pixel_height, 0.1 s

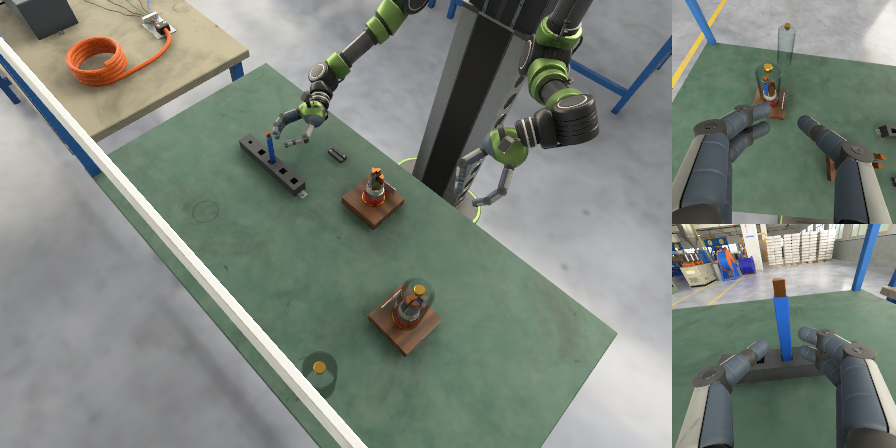R -131 934 841, -73 21 -65, -67 0 74, 32, tips 0 -25 146, 12 24 146, -12 24 147. L 298 716 499, -53 64 -55, -72 0 69, 29, tips 0 24 146, 12 -22 146, -12 -23 146. Base. Camera 1039, 2 86 51, 100 -3 0

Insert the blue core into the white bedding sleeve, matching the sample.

R275143097500500500501t500500500i500500500m500501500 L468193323500500500499t500500500i500499500m500500500 B500500500
